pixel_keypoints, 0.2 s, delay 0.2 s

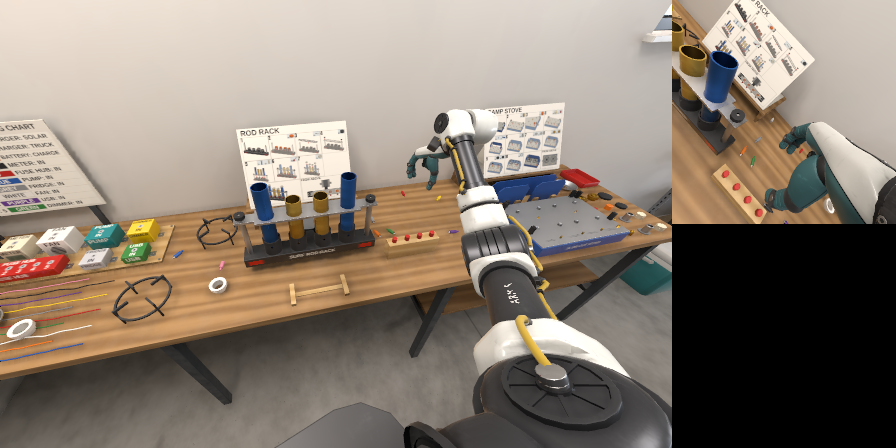R 261 -137 784, 0 74 67, -47 -59 65, 60, tips 16 9 125, 24 84 126, 7 85 125, -9 40 66, -21 39 59. Base. Head -28 42. Camera 763, 0 -74 -67

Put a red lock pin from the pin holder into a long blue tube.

R596377493593441498577425490t500500500i500500500r500500500l500500500 B502501494
